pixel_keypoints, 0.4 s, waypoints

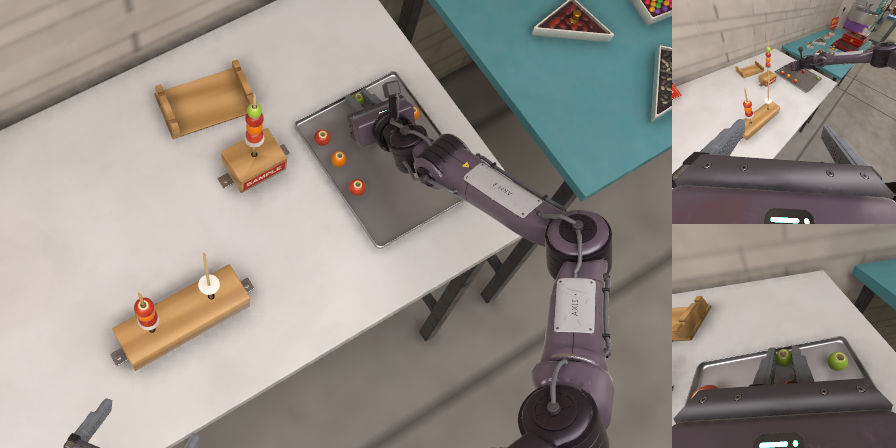R 42 -233 1790, -41 -51 76, 90 -37 24, 22. L -237 256 1207, 30 -49 82, 93 34 -13, 110. Base. Camera 2405, 9 -37 -92

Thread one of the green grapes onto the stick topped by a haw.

R551351496513313496531304495 L265883500 B500500500
